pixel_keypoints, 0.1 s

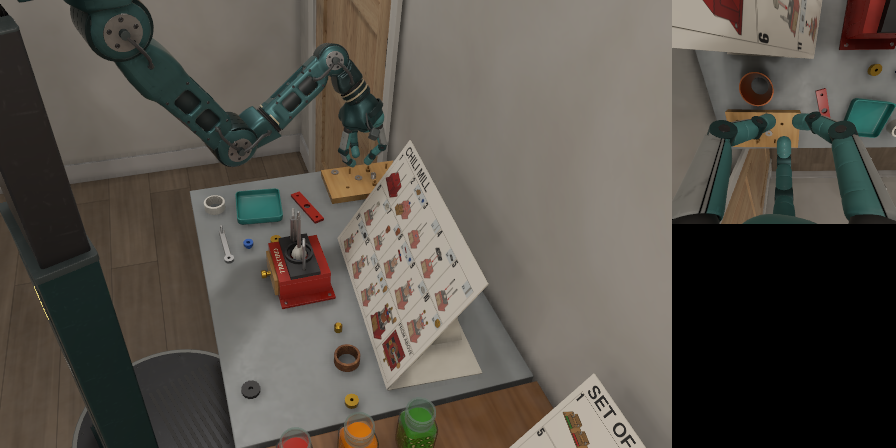R 52 -152 1440, -3 75 66, -97 -19 17, 24, tips 0 -20 152, 18 10 152, -18 10 152. Base. Camera 1025, 3 -74 -67

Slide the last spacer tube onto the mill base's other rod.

R523343510532413509510408510t500500500i500500500m500500500 B500500500
